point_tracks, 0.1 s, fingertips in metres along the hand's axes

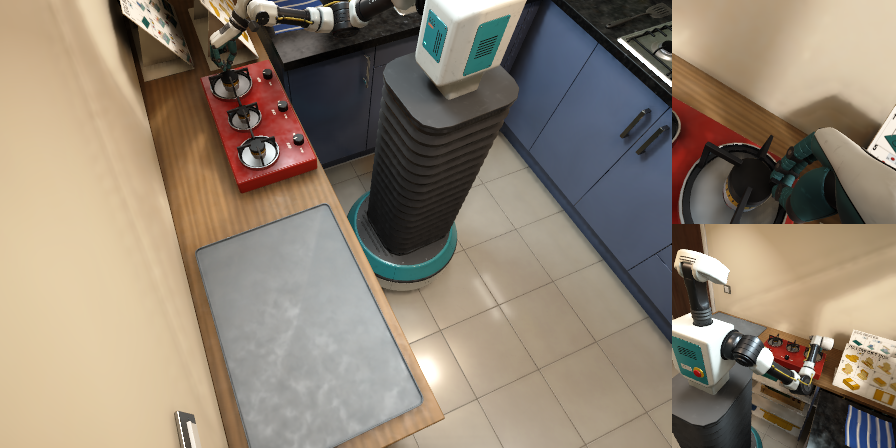R -375 -537 1372, -10 63 77, -93 22 -30, 0, tips 15 40 123, 24 53 125, 6 53 125, -10 43 56, -22 42 51. Base. Camera 1975, 0 -49 -87
0: (220.4, 29.9, 1.279)
1: (227.6, 64.8, 1.375)
2: (221.7, 65.4, 1.369)
3 thumb: (0.015, 0.040, 0.123)
4 index: (0.024, 0.053, 0.125)
5 middle: (0.006, 0.053, 0.125)
6 ring: (-0.010, 0.043, 0.056)
7 little: (-0.022, 0.042, 0.051)
base: (0.000, 0.000, 0.000)

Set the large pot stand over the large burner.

0: (220.4, 30.1, 1.280)
1: (227.6, 64.9, 1.376)
2: (221.6, 65.6, 1.370)
3 thumb: (0.021, 0.087, 0.089)
4 index: (0.016, 0.024, 0.107)
5 middle: (0.004, 0.028, 0.107)
